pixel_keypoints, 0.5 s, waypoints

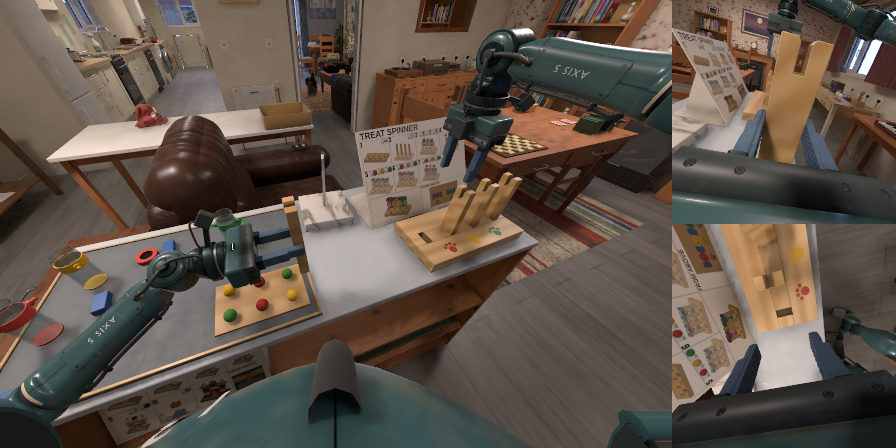R 273 -124 505, 0 73 68, 37 63 -68, 61. L -80 32 433, 95 -24 22, 33 64 -70, 43. Base. Camera 1348, 0 -74 -67

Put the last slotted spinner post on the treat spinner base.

R605265261573372308598395294 L409543513475533523469505505 B500500500
